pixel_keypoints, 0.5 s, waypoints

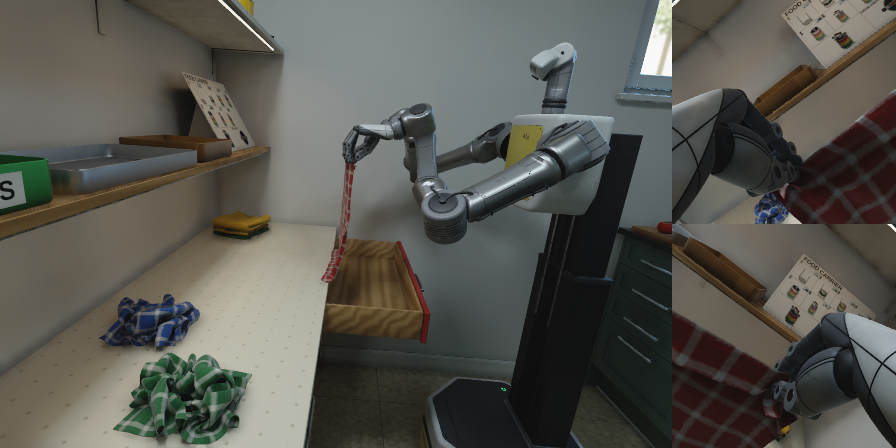R 58 -267 1401, -53 82 22, -85 -51 -14, 0, tips 19 51 131, 26 62 137, 7 58 136, -11 51 131. L 46 -196 1134, -53 81 26, 85 53 7, 0, tips 17 -44 134, 26 -53 135, 9 -58 136, -11 -51 132. Base. Camera 1313, 7 -96 -26

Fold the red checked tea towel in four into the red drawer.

R532351500516395500512391500t503528484i494474488m499487494r500500500 L536351500517405500511400500t506461479i493521489m497514493r500500500 B500500500
